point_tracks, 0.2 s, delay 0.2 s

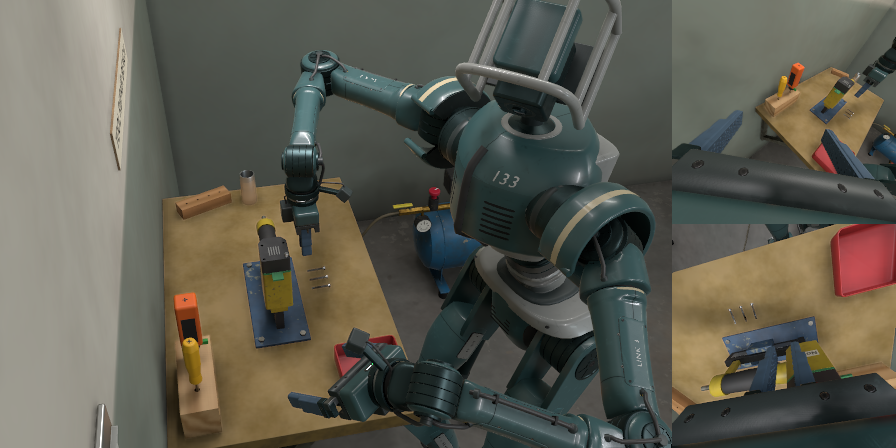R -64 45 1511, 2 79 61, 20 59 -78, 20. L -16 219 1049, -66 6 75, 64 -48 60, 110. Base. Camera 1147, -1 -79 -61
0: (301.7, 197.6, 1.438)
1: (302.9, 238.5, 1.526)
2: (306.0, 250.4, 1.495)
10: (382.6, 382.1, 0.959)
11: (352.1, 347.5, 1.088)
12: (293.9, 401.4, 1.010)
base: (0.000, 0.000, 0.000)

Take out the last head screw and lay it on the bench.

0: (285.8, 189.1, 1.367)
1: (288.0, 232.6, 1.455)
2: (291.0, 244.9, 1.424)
10: (382.9, 382.0, 0.959)
11: (352.3, 347.4, 1.088)
12: (294.1, 401.4, 1.010)
